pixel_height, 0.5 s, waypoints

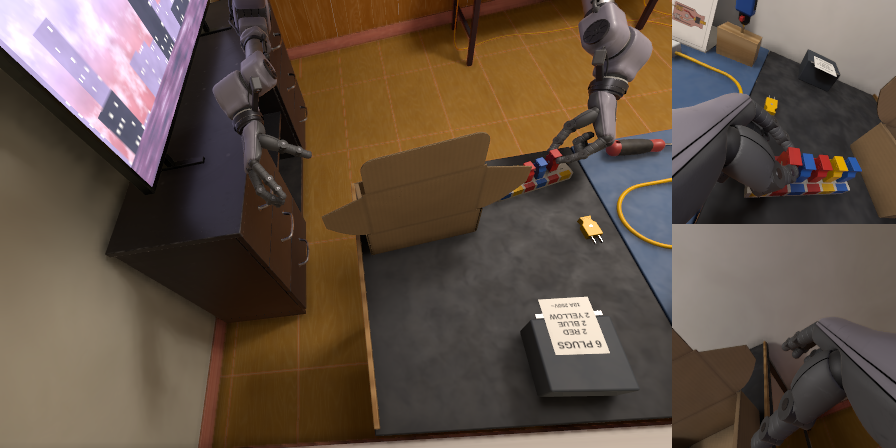R -197 516 454, 77 53 -37, -41 -3 -91, 96, tips 15 -12 123, 26 105 124, 5 106 125, -16 106 122, -40 102 103. L 351 630 510, -79 57 -20, -36 -18 91, 5, tips 15 -32 124, 22 -61 125, 5 -45 63, -12 -43 55, -28 -40 51. Base. Camera 700, -17 83 53, 98 20 0

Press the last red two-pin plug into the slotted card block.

R293174184t500500500i500500500r500500500 L557155066500500500495t504484495i499515494m500500500r500501501l500500500 B500500500
